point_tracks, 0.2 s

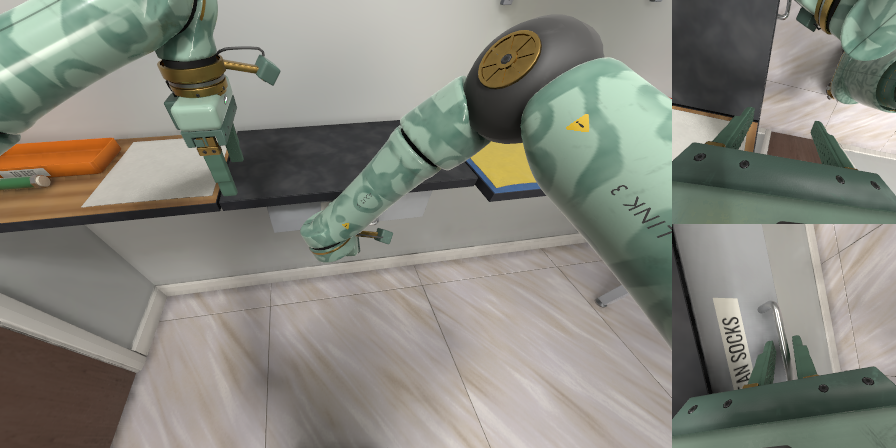R 45 1 596, 27 -8 96, 11 99 5, 24. L -167 -87 389, 0 67 74, 15 74 -66, 80. Base. Head -8 48. Camera 1185, 0 -67 -74
0: (341.1, 228.2, 0.481)
1: (352.2, 214.6, 0.595)
2: (354.2, 232.5, 0.597)
10: (200.8, 88.3, 0.300)
11: (226.7, 189.0, 0.356)
12: (235.0, 152.1, 0.422)
base: (0.000, 0.000, 0.000)
head: (-0.141, 0.838)

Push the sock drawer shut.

0: (342.0, 229.9, 0.475)
1: (352.5, 213.3, 0.588)
2: (355.0, 235.4, 0.591)
10: (200.4, 87.9, 0.299)
11: (226.6, 189.0, 0.355)
12: (234.9, 151.9, 0.421)
base: (0.000, 0.000, -0.001)
